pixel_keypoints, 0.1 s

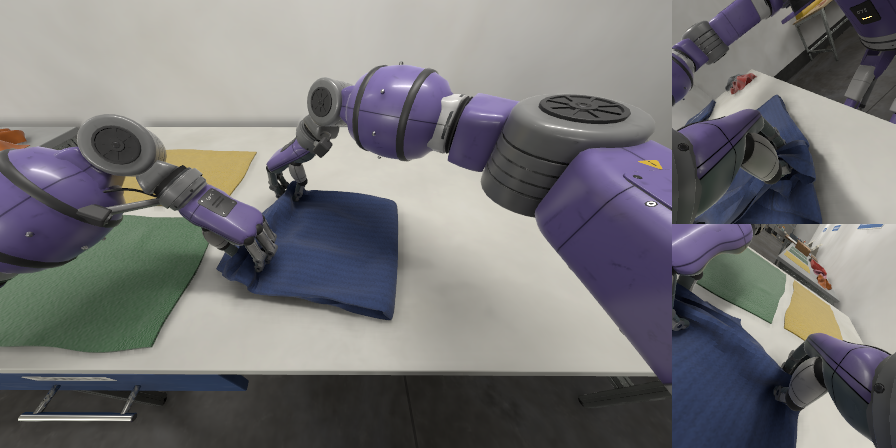R -102 -64 514, 3 70 71, -98 -13 17, 9, tips 17 38 122, 21 63 125, 4 62 124, -12 60 122. L -146 66 385, 6 71 71, -98 -10 19, 3, tips 17 -42 122, 20 -61 125, 4 -60 124, -12 -56 122. Base. Head 0 46. Camera 1158, 0 -70 -72

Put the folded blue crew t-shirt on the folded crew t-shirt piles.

R445385503459458504451457501t500514494i499489496m500496499r500499500 L383478505409554503418557506t500492497i500510497m500504498r500500500 B500500500 E499500
